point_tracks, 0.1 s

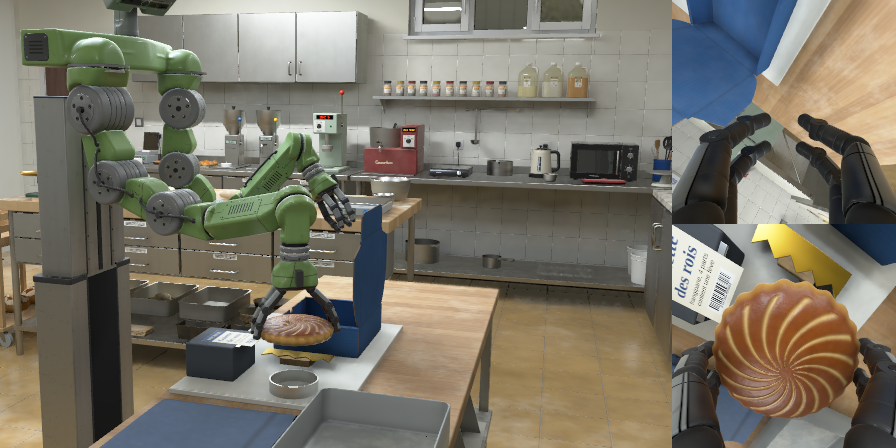R -85 218 1533, -1 99 15, 97 -3 26, 126, tips 18 -79 142, 18 84 139, -18 84 139, -18 -80 143. L 22 -4 2047, 52 84 -16, -18 29 94, 29, tips 18 23 147, 18 -22 147, -18 -22 147, -18 22 147. Base. Camera 591, 1 -99 -16
0: (293.6, 272.0, 1.515)
1: (258.3, 331.6, 1.514)
2: (328.0, 326.8, 1.552)
3: (0.018, -0.079, 0.142)
4: (0.018, 0.084, 0.139)
5: (-0.018, 0.084, 0.139)
6: (-0.018, -0.080, 0.143)
10: (320.7, 185.2, 2.066)
11: (341.4, 224.2, 2.070)
12: (344.8, 219.1, 2.024)
13: (0.018, 0.023, 0.147)
14: (0.018, -0.022, 0.147)
15: (-0.018, -0.022, 0.147)
16: (-0.018, 0.022, 0.147)
base: (0.000, 0.000, 0.000)

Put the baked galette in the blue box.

0: (296.1, 262.8, 1.562)
1: (261.7, 320.7, 1.559)
2: (328.4, 315.8, 1.604)
3: (0.018, -0.073, 0.145)
4: (0.018, 0.071, 0.145)
5: (-0.018, 0.071, 0.145)
6: (-0.018, -0.064, 0.148)
10: (320.6, 185.2, 2.066)
11: (341.3, 224.3, 2.071)
12: (344.8, 219.0, 2.024)
14: (0.018, -0.023, 0.147)
15: (-0.018, -0.023, 0.147)
16: (-0.018, 0.023, 0.147)
